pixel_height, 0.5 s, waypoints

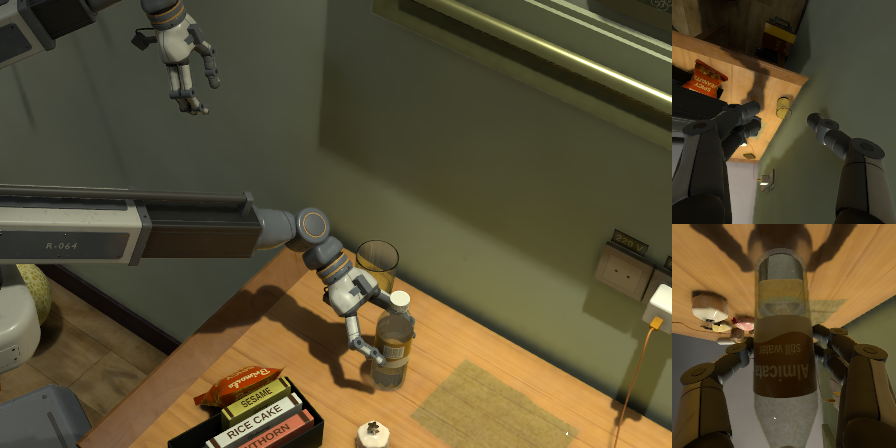R 186 1443 1137, 64 59 -49, 61 0 79, 58, tips 0 -39 146, 12 37 147, -12 35 147. L -146 1146 1417, 36 93 -7, 30 -5 95, 52, tips 0 35 145, 12 -34 147, -12 -34 147. Camera 1537, 4 71 70, 100 -6 0

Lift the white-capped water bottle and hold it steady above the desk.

R386333115500500500481t500515498i500488498m500490498 L234124382509541504501t500500500i500500500m500500500
